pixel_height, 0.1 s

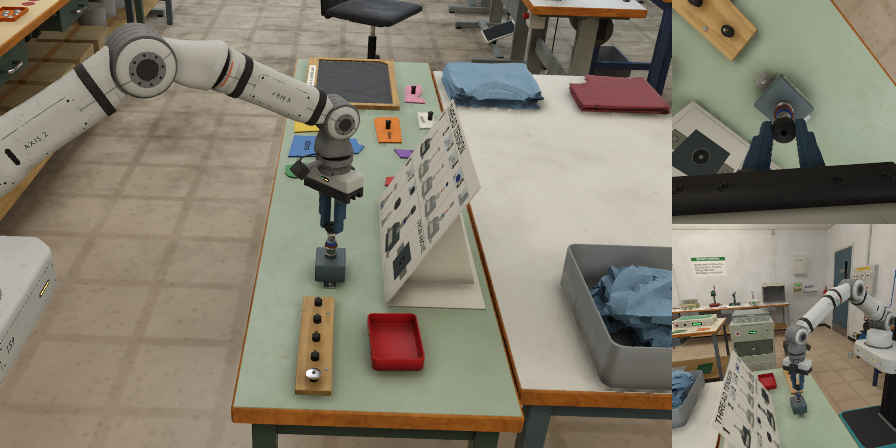R 15 762 1303, -1 100 -1, -75 0 66, 23. Base. Camera 877, 2 50 86, 100 -3 0

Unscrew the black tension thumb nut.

R331223115500488500477
